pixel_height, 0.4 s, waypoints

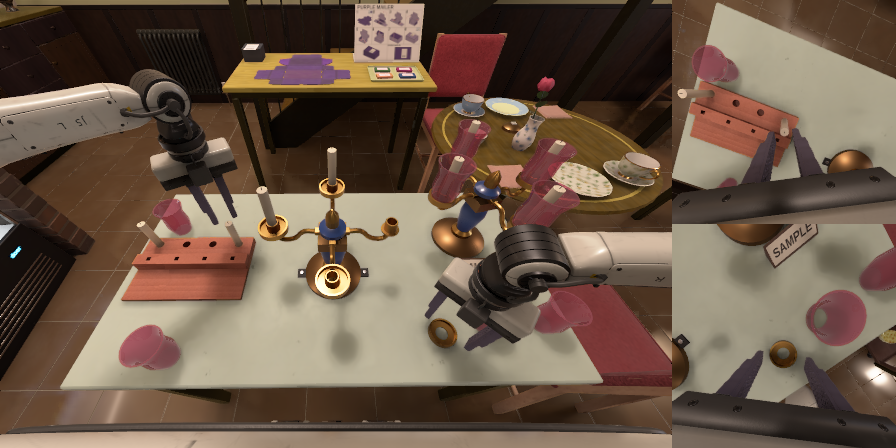R 228 503 155, 0 100 0, 71 0 -70, 76. L -259 413 375, 0 100 0, 86 0 51, 31. Base. Head 0 50. Camera 554, 0 77 64, 100 0 0

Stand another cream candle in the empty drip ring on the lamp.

R449326051 L231229083500501500500 B500500500
